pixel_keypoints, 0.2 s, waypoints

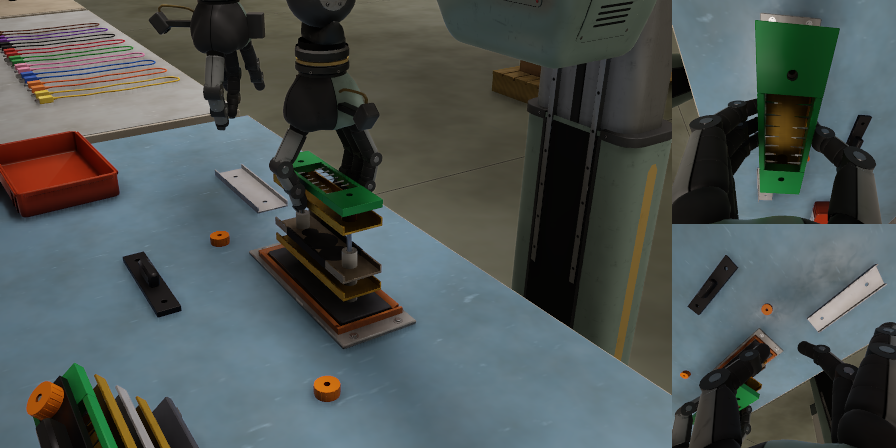R -149 -154 1006, 1 90 43, 13 -43 89, 32, tips 0 -26 145, 23 100 131, 0 24 146, -23 103 129. L -14 -38 883, 1 90 44, -87 22 -44, 46, tips 0 33 144, 23 -30 146, 0 -30 146, -23 -30 147. Base. Camera 488, -1 -90 -45

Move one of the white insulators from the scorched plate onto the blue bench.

R385192503388335502397317506t500499500i500502498m500500500r500500500 L485281489468436493506424486t500476493i500513497m500513497r500512497 B500500500
